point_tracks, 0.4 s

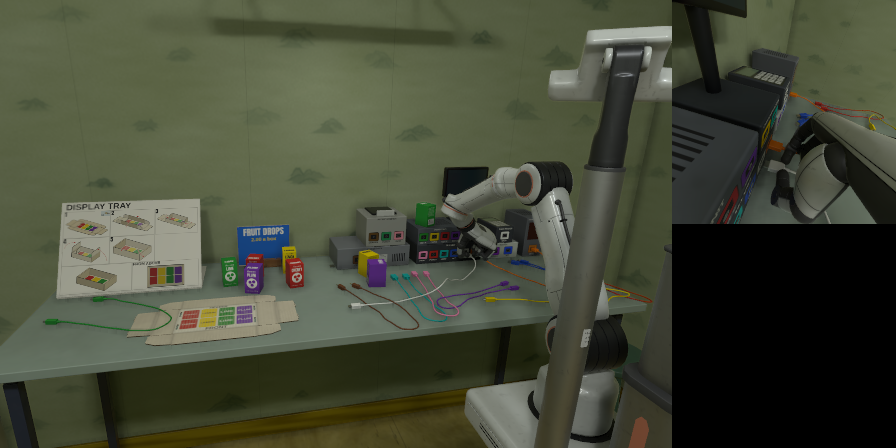R 510 129 1551, -8 78 62, 99 -2 15, 2, tips 24 49 154, 27 82 157, 9 64 88, -14 61 79, -32 60 72. Base. Camera 1391, 1 -96 -27
0: (478.6, 232.8, 1.476)
1: (466.5, 257.0, 1.549)
2: (472.0, 256.8, 1.552)
3: (0.024, 0.049, 0.154)
4: (0.027, 0.082, 0.157)
5: (0.009, 0.064, 0.088)
6: (-0.014, 0.061, 0.079)
7: (-0.032, 0.060, 0.072)
base: (0.000, 0.000, 0.000)

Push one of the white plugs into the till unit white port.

0: (476.6, 231.9, 1.483)
1: (465.8, 256.4, 1.556)
2: (471.0, 256.3, 1.558)
3: (0.027, 0.069, 0.144)
4: (0.031, 0.061, 0.144)
5: (0.009, 0.064, 0.089)
6: (-0.014, 0.061, 0.080)
7: (-0.031, 0.060, 0.072)
